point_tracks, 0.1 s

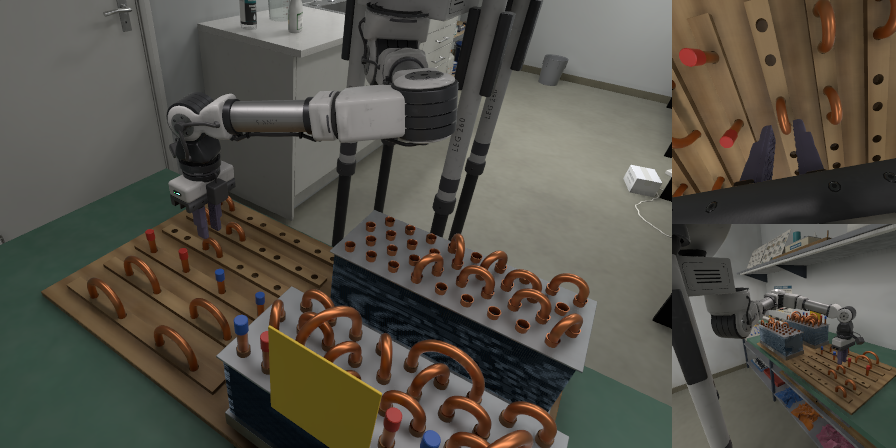R -242 7 827, -7 80 60, 54 -47 69, 22. Base. Camera 596, 7 -80 -59
0: (200.8, 172.0, 0.755)
1: (200.1, 231.9, 0.812)
2: (216.4, 221.4, 0.841)
base: (0.000, 0.000, 0.000)

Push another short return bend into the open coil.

0: (201.9, 177.1, 0.760)
1: (201.0, 236.2, 0.817)
2: (217.1, 225.7, 0.846)
